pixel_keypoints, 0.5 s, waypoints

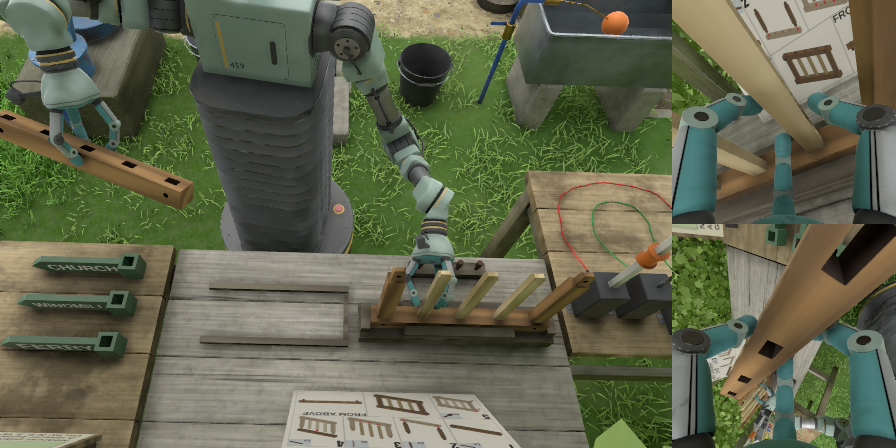R -459 -138 855, 9 86 50, 33 -50 80, 44, tips 0 -36 147, 23 14 145, -22 14 145. L 213 172 1006, -8 96 -26, -100 -8 0, 47, tips 0 34 146, 25 -16 146, -26 -16 146. Base. Camera 1849, 3 -51 -86

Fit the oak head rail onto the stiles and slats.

R233293499247396506267382492t500518494i498489497m501488497 L596527505577604505610608505t500501500i503499501m496499501 B500500500
